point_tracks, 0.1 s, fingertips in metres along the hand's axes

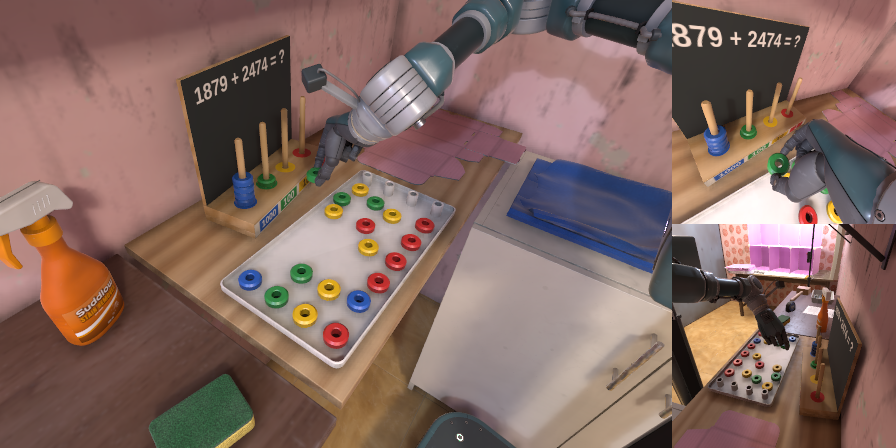R -28 -91 636, -42 71 57, -8 -65 75, 17, tips 15 25 124, 15 69 125, 6 44 64, -9 41 57, -21 40 52. Camera 457, 6 -76 -65
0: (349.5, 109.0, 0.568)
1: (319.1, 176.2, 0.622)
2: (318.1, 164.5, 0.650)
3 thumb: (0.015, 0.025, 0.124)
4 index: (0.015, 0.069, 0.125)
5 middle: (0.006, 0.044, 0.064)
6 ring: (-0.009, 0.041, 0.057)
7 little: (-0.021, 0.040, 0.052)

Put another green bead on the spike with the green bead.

0: (330.6, 79.4, 0.565)
1: (301.0, 145.9, 0.628)
2: (302.1, 139.7, 0.645)
3 thumb: (0.015, 0.036, 0.122)
4 index: (0.016, 0.059, 0.123)
5 middle: (0.006, 0.044, 0.063)
6 ring: (-0.010, 0.042, 0.057)
7 little: (-0.021, 0.041, 0.051)
